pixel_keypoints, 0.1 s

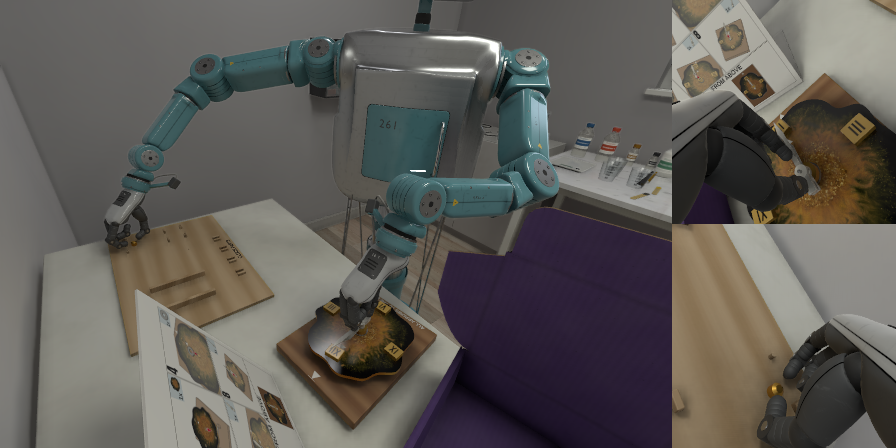R -523 50 813, -5 86 50, -42 44 -79, 12, tips 17 28 107, 17 66 108, 7 43 74. L 45 159 545, 5 81 58, 71 -44 55, 10, tips 15 -31 124, 15 -68 126, 6 -44 74. Base. Camera 1288, 5 -86 -50

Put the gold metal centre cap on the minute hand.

R285469505305526509291537501t500500500i500500500m500500500 L526553490531624489520637494t501499500i501505500m500500500 B500500500
